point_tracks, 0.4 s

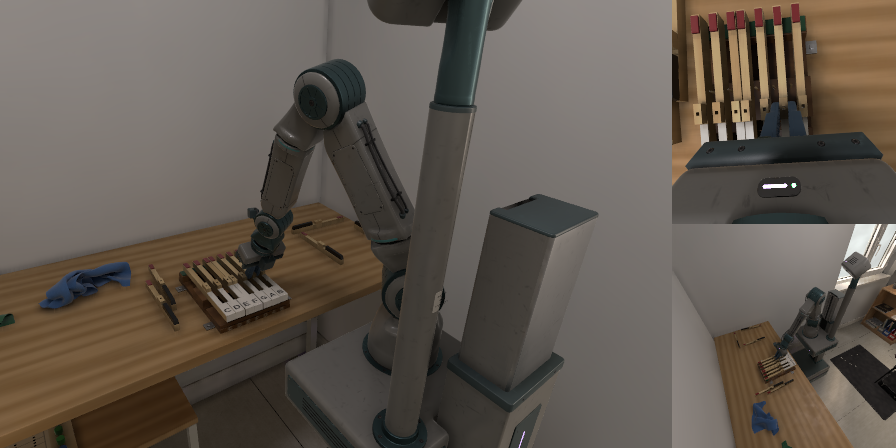R -220 127 1112, -36 61 71, 78 -21 58, 11. Base. Camera 649, 5 -91 -41
0: (262.3, 244.8, 1.028)
1: (246.3, 272.6, 1.103)
2: (257.0, 269.3, 1.121)
base: (0.000, 0.000, 0.000)

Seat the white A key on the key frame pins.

0: (262.3, 244.9, 1.028)
1: (244.1, 273.3, 1.099)
2: (259.0, 268.7, 1.125)
